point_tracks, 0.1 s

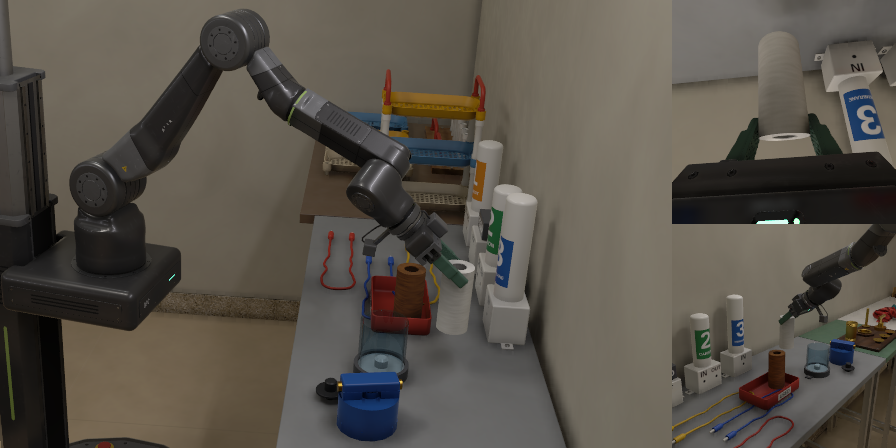R 222 87 1669, 70 67 24, 5 -38 92, 56. Camera 1743, 6 -92 -38
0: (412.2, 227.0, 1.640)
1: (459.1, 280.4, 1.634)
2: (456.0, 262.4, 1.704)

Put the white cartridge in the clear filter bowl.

0: (391.4, 210.8, 1.622)
1: (438.1, 264.2, 1.618)
2: (437.0, 248.9, 1.679)
